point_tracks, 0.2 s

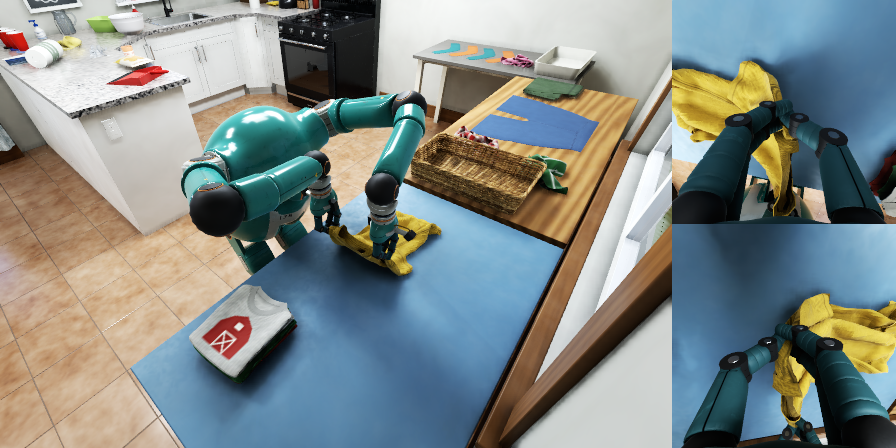R -20 14 984, 13 67 73, 61 -63 48, 0, tips 0 -4 146, 12 -1 145, -12 4 148. L 132 81 898, 14 67 73, -60 64 -47, 0, tips 0 3 146, 12 1 146, -12 -6 147. Base. Camera 1574, -3 -75 -66
0: (321.8, 198.3, 0.896)
1: (326.0, 229.9, 0.979)
2: (330.2, 225.6, 0.988)
3: (0.000, -0.004, 0.146)
4: (0.012, -0.001, 0.145)
5: (-0.012, 0.004, 0.148)
10: (382.5, 223.2, 0.810)
11: (381.8, 255.3, 0.894)
12: (385.8, 250.2, 0.903)
13: (0.000, 0.003, 0.146)
14: (0.012, 0.001, 0.146)
15: (-0.012, -0.006, 0.147)
base: (0.000, 0.000, 0.000)

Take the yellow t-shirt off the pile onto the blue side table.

0: (316.1, 208.6, 0.893)
1: (320.8, 238.6, 0.978)
2: (325.0, 234.1, 0.988)
3: (0.000, 0.021, 0.130)
4: (0.012, -0.018, 0.136)
5: (-0.012, -0.020, 0.135)
10: (377.7, 234.7, 0.807)
11: (377.6, 265.0, 0.892)
12: (381.6, 259.7, 0.901)
13: (0.000, -0.022, 0.129)
14: (0.012, 0.019, 0.135)
15: (-0.012, 0.016, 0.135)
